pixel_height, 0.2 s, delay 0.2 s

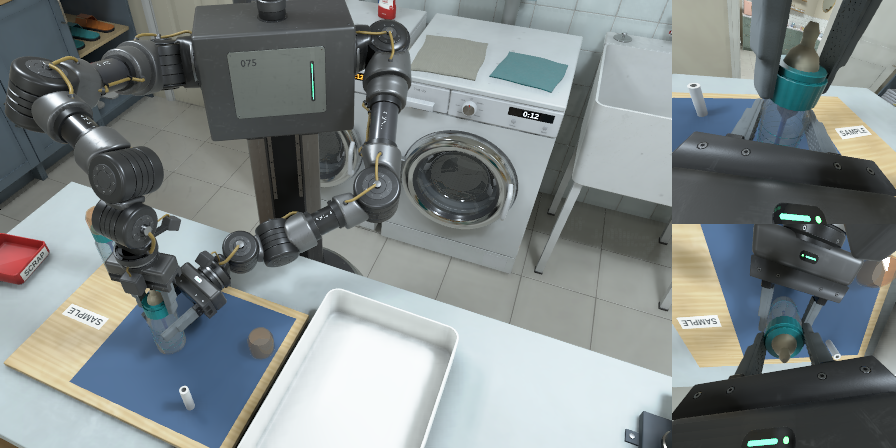R -334 777 602, 0 100 0, 97 0 -25, 49. L -342 831 594, -68 18 -71, -72 -1 69, 55. Base. Camera 920, -1 69 72, 100 1 0

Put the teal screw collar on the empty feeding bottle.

R156302143501500499514 L158323089499500500494 B500500500
